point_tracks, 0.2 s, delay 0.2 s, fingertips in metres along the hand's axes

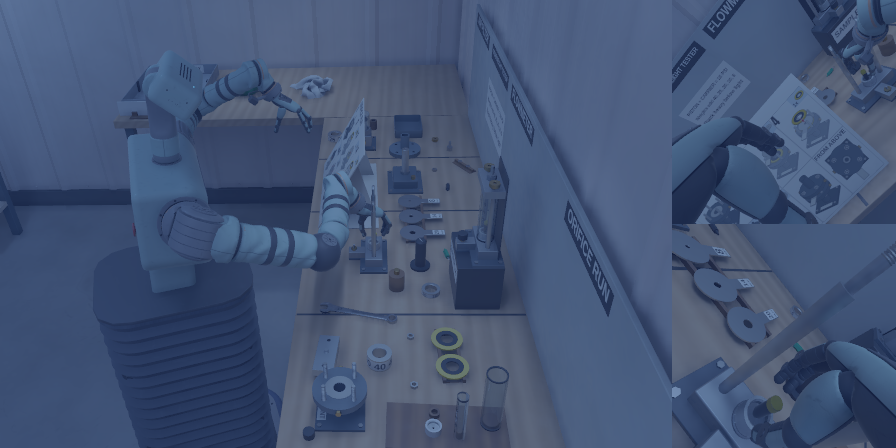R 110 24 1837, 5 81 58, 99 -11 7, 42, tips 13 12 104, 20 66 105, 6 67 105. L -132 -287 1924, 4 83 56, -100 0 7, 81, tips 13 10 103, 18 -89 104, 3 -90 105. Base. Camera 1148, -4 -83 -56
0: (372.0, 196.9, 1.767)
1: (362.2, 232.6, 1.835)
2: (383.3, 230.1, 1.839)
3 thumb: (0.013, 0.012, 0.104)
4 index: (0.020, 0.066, 0.105)
5 middle: (0.006, 0.067, 0.105)
10: (288.2, 91.5, 1.857)
11: (275.1, 129.0, 1.927)
12: (307.9, 128.6, 1.921)
13 thumb: (0.013, 0.010, 0.103)
14 index: (0.018, -0.089, 0.104)
15 middle: (0.003, -0.090, 0.105)
base: (0.000, 0.000, 0.000)

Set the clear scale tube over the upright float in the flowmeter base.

0: (366.1, 188.4, 1.753)
1: (356.4, 224.7, 1.821)
2: (377.6, 222.3, 1.825)
3 thumb: (0.013, 0.013, 0.104)
4 index: (0.020, 0.067, 0.105)
5 middle: (0.005, 0.066, 0.105)
10: (288.2, 91.6, 1.857)
11: (275.0, 129.0, 1.927)
12: (307.9, 128.6, 1.921)
